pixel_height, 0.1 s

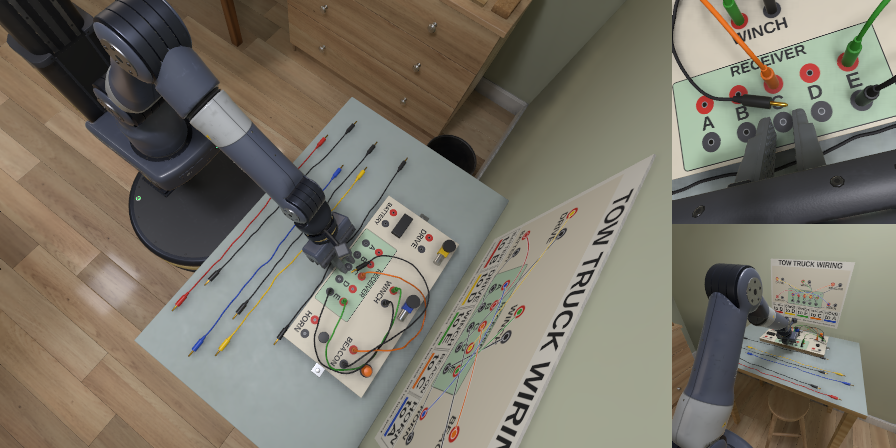R 78 791 163, 44 82 -36, -60 -2 -80, 18. Base. Camera 831, 7 95 31, 100 -7 0

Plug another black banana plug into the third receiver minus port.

R346261049504499501501 B500500500
